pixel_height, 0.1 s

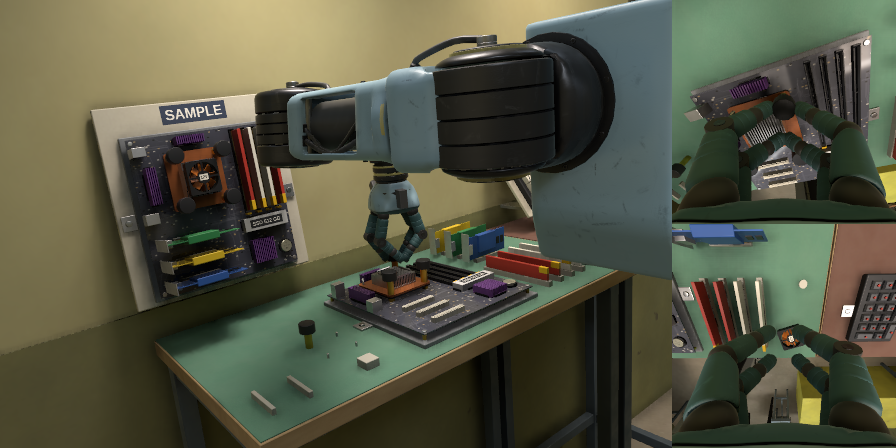R 405 224 1026, 0 100 0, 82 0 57, 16, tips 19 -16 131, 19 16 131, -19 16 131, -19 -17 131. L 79 278 935, 0 100 0, 96 0 29, 17, tips 19 17 130, 19 -17 131, -19 -4 126, -19 6 127. Base. Camera 350, -2 22 98, 99 11 0

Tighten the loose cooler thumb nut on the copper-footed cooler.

R559195126t500500500i500501500m500500500r500501500 L390254072500582500485t500472485i500542471m500528479r500472479 B500500500
